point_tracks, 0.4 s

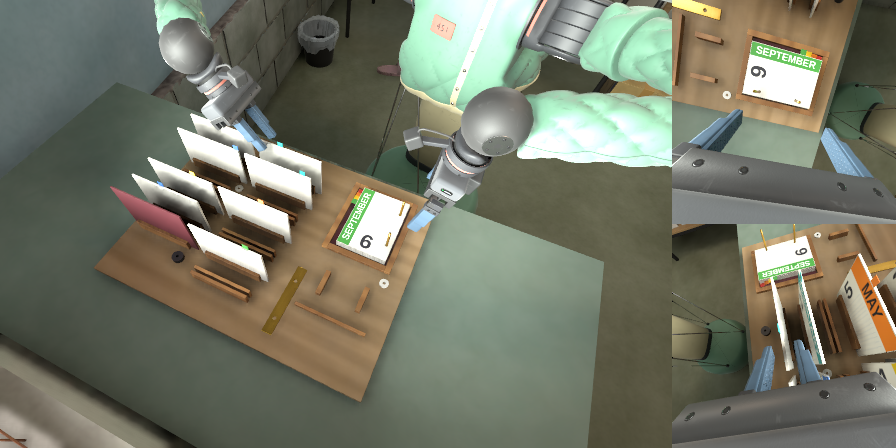R -144 -173 770, 54 64 55, -41 77 -49, 29. L 160 -45 682, -24 43 87, 40 -77 49, 110. Base. Camera 1530, 2 -53 -85
0: (222.1, 88.3, 0.703)
1: (269.6, 129.8, 0.782)
2: (257.5, 145.8, 0.758)
10: (459.7, 159.5, 0.578)
11: (434.5, 172.4, 0.714)
12: (413.5, 226.1, 0.650)
base: (0.000, 0.000, 0.000)

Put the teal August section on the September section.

0: (223.2, 92.7, 0.712)
1: (270.1, 133.4, 0.790)
2: (258.1, 149.3, 0.767)
10: (459.8, 159.4, 0.578)
11: (434.6, 172.3, 0.714)
12: (413.6, 226.0, 0.650)
